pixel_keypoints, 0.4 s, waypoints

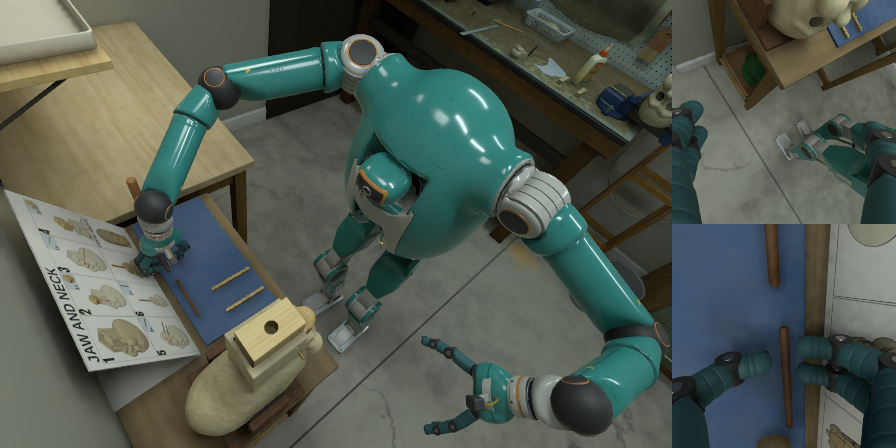R -444 104 912, -27 60 76, -73 39 -56, 17, tips 0 -17 130, 12 17 130, -12 16 131. L 178 297 650, -69 19 70, -1 -97 26, 126, tips 0 75 145, 12 -74 147, -12 -74 147. Base. Camera 1620, 20 -56 -80

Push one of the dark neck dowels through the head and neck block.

R325523508336557505325565510t500500500i500500501m500500500 L659750500 B500500500
